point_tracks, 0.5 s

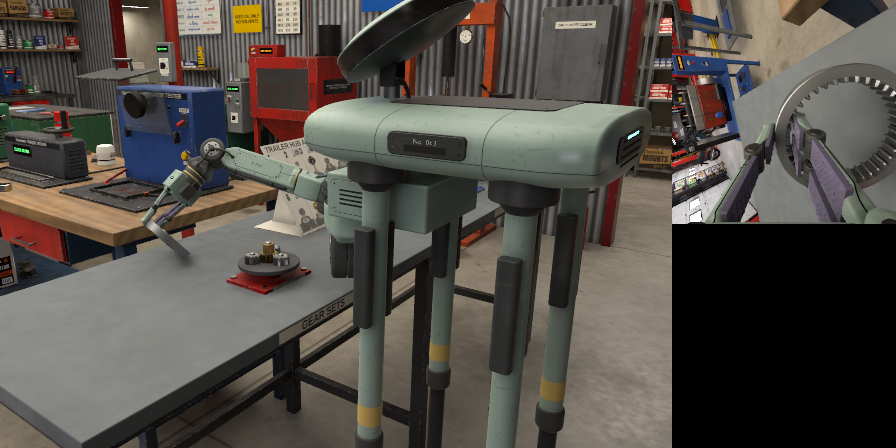R -482 -5 1492, -63 75 -22, 54 62 57, 19. Base. Camera 1379, 0 -96 -29
0: (182.1, 187.3, 1.518)
1: (145.2, 216.2, 1.481)
2: (156.1, 225.6, 1.503)
base: (0.000, 0.000, 0.000)

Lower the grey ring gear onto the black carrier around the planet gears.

0: (181.1, 174.8, 1.508)
1: (146.6, 206.1, 1.476)
2: (152.2, 210.9, 1.487)
